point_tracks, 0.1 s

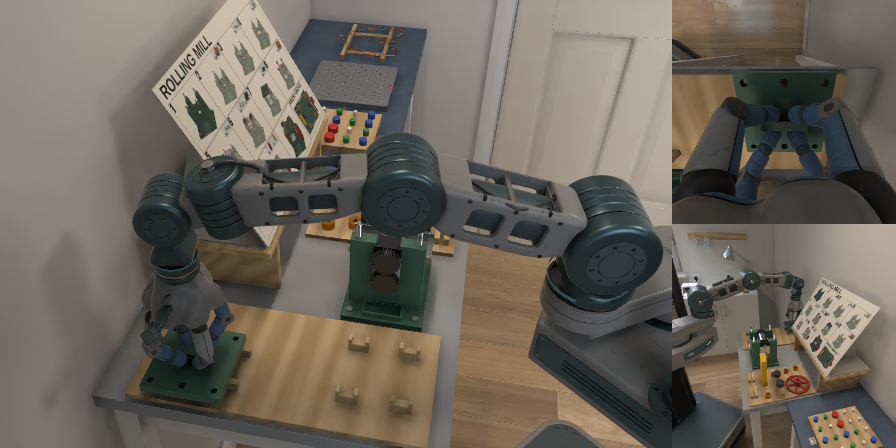R -209 185 1020, 0 77 63, -55 -53 65, 21, tips 0 -21 156, 21 0 156, 0 19 156, -19 0 156. Base. Camera 849, 0 -77 -63
0: (181.0, 290.8, 0.943)
1: (198.1, 358.2, 1.006)
2: (186.4, 340.0, 1.033)
3: (0.000, -0.021, 0.156)
4: (0.021, 0.000, 0.156)
5: (0.000, 0.019, 0.156)
6: (-0.019, 0.000, 0.156)
base: (0.000, 0.000, 0.000)

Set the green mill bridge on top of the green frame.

0: (179.1, 281.5, 0.932)
1: (194.2, 346.9, 1.000)
2: (186.8, 335.3, 1.017)
3: (0.000, 0.000, 0.144)
4: (-0.010, 0.000, 0.136)
5: (0.000, -0.011, 0.136)
6: (0.012, 0.000, 0.136)
